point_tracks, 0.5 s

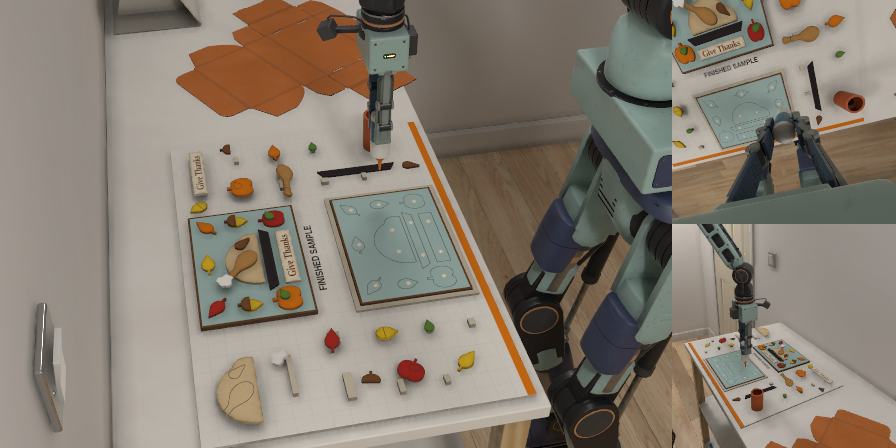R 69 -158 1464, 1 75 66, -19 -65 74, 30. Base. Camera 1018, -1 -75 -66
0: (380.5, 57.4, 1.385)
1: (382.2, 132.3, 1.446)
2: (375.0, 114.3, 1.483)
base: (0.000, 0.000, 0.000)

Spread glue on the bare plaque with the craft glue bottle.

0: (377.8, 11.9, 1.468)
1: (379.1, 84.1, 1.529)
2: (373.0, 69.7, 1.563)
